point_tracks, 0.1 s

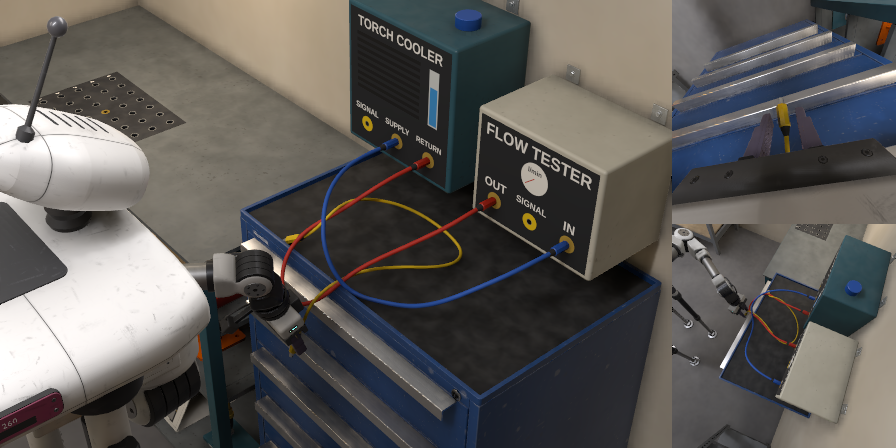R -79 217 1900, 26 60 76, -58 -53 62, 32. Base. Camera 2143, -2 -81 -58
0: (272.4, 305.2, 1.809)
1: (300.4, 348.5, 1.884)
2: (284.7, 331.7, 1.916)
base: (0.000, 0.000, 0.000)

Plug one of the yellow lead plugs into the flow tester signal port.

0: (273.1, 306.1, 1.812)
1: (301.0, 349.3, 1.887)
2: (285.3, 332.5, 1.919)
